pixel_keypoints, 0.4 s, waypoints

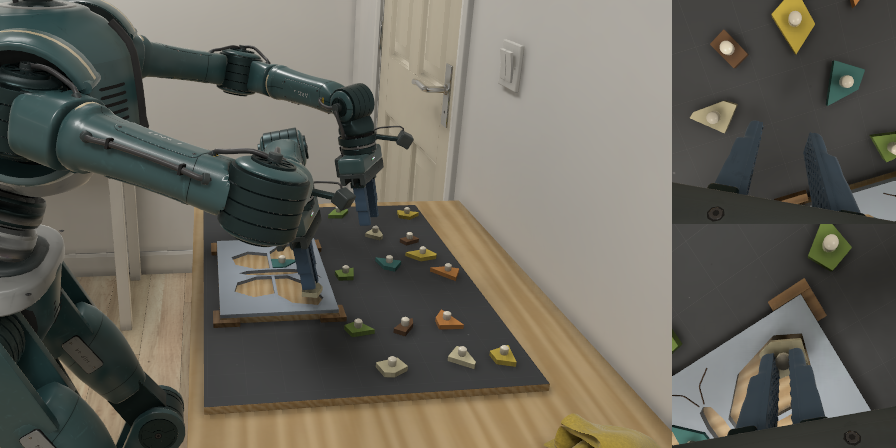R -42 85 1151, 17 92 35, -17 38 -91, 11. L 60 -17 1361, 15 94 31, -35 34 -87, 36. Base. Camera 571, 4 -93 -37

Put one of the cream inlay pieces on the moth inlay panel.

R458488505474589501471598509 L522391500 B500500500
